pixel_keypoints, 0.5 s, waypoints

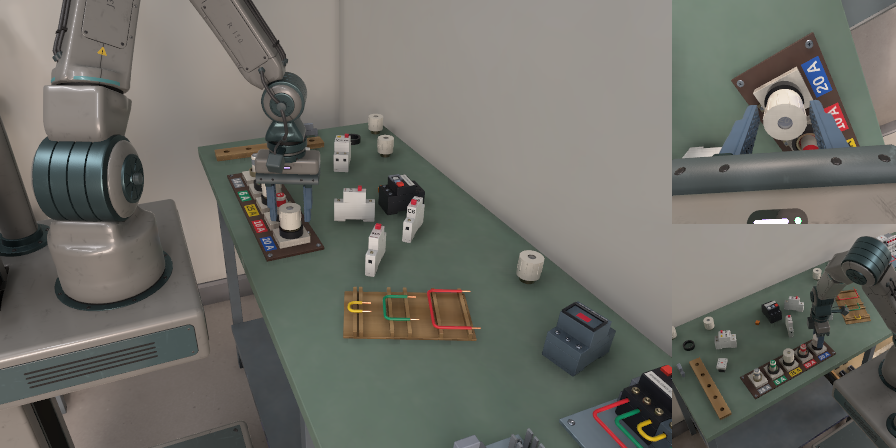R -85 -19 1023, 0 85 52, -100 -3 4, 52. Base. Camera 1378, 0 -85 -52

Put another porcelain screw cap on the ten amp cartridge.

R491363455512452469470461447 B500500500
